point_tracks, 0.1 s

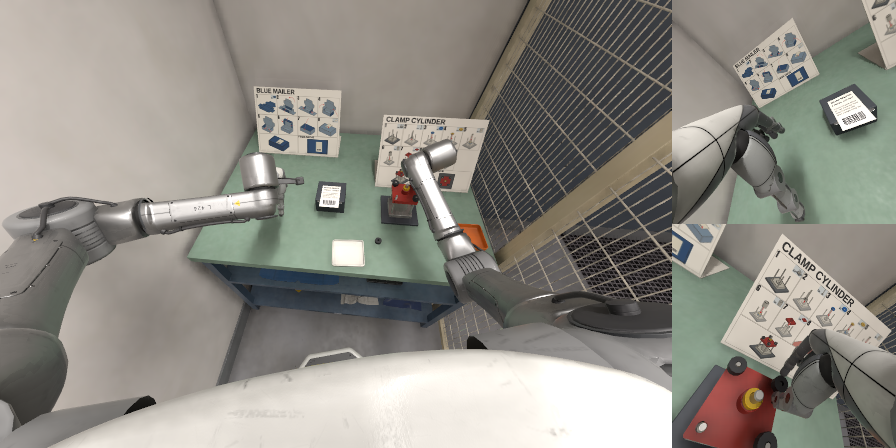R 306 -163 867, 1 59 81, 24 -79 57, 14, tips 15 30 134, 17 73 135, 7 47 73, -11 43 64. L -173 -86 731, 0 58 81, 16 80 -57, 104, tips 9 10 133, 25 -112 135, 6 -113 135, -11 -113 131. Base. Camera 755, 0 -58 -82
0: (423.7, 155.2, 0.770)
1: (413.9, 184.0, 0.857)
2: (414.2, 177.9, 0.877)
3: (0.015, 0.030, 0.134)
4: (0.017, 0.073, 0.135)
5: (0.007, 0.047, 0.073)
6: (-0.011, 0.043, 0.064)
10: (273.9, 168.0, 0.634)
11: (282.5, 211.3, 0.696)
12: (281.7, 183.4, 0.767)
13: (0.009, 0.010, 0.133)
14: (0.025, -0.112, 0.135)
15: (0.006, -0.113, 0.135)
16: (-0.011, -0.113, 0.131)
base: (0.000, 0.000, 0.000)

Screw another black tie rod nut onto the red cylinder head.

0: (424.0, 155.2, 0.770)
1: (416.1, 184.0, 0.858)
2: (411.9, 177.8, 0.878)
3: (0.015, 0.029, 0.134)
4: (0.017, 0.074, 0.135)
5: (0.007, 0.047, 0.078)
6: (-0.011, 0.043, 0.069)
